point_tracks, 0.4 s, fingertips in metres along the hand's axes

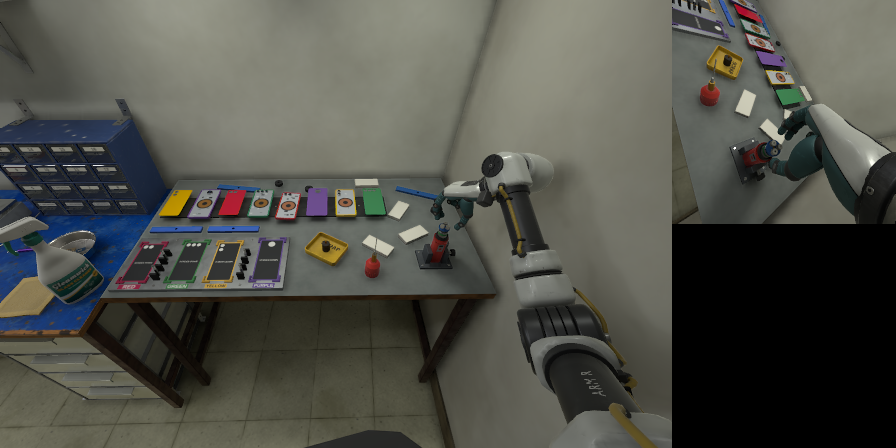R 297 -11 762, -2 72 70, -64 -54 54, 39, tips 15 20 124, 23 74 126, 6 72 125, -10 40 66, -22 39 59. Base. Head -13 42. Camera 682, 0 -73 -69
0: (462.4, 181.6, 0.678)
1: (457.4, 224.8, 0.746)
2: (438.5, 213.0, 0.777)
3 thumb: (0.015, 0.020, 0.124)
4 index: (0.023, 0.074, 0.126)
5 middle: (0.006, 0.072, 0.125)
6 ring: (-0.010, 0.040, 0.066)
7 little: (-0.022, 0.039, 0.059)
base: (0.000, 0.000, 0.000)
head: (-0.222, 0.733)

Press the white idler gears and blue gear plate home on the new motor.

0: (462.2, 181.8, 0.679)
1: (456.4, 224.5, 0.748)
2: (439.0, 213.6, 0.777)
3 thumb: (0.015, 0.016, 0.124)
4 index: (0.023, 0.064, 0.126)
5 middle: (0.006, 0.064, 0.125)
6 ring: (-0.010, 0.040, 0.065)
7 little: (-0.021, 0.039, 0.059)
